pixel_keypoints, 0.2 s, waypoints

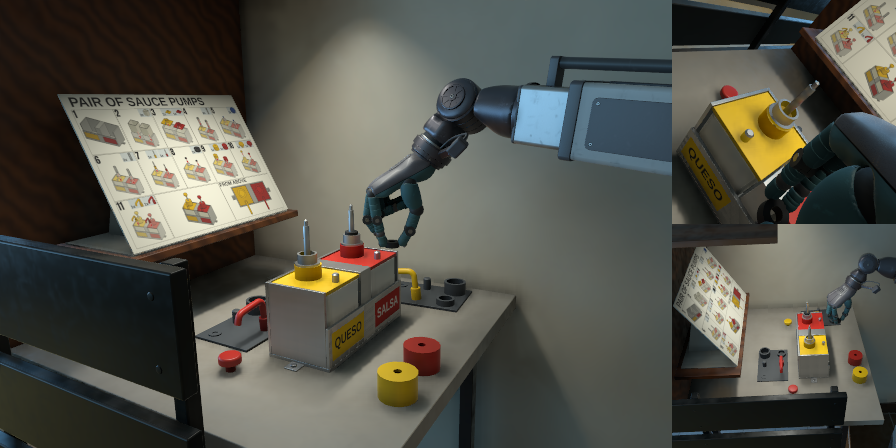R 88 22 828, 3 97 23, -99 -1 17, 16, tips 16 30 122, 23 61 122, 6 62 123, -8 28 67, -16 30 58. Base. Camera 388, -3 -98 -22

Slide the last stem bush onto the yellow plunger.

R488341482497457484484457481t501509498i499497499m500495498r500500498l501500500 B499500500
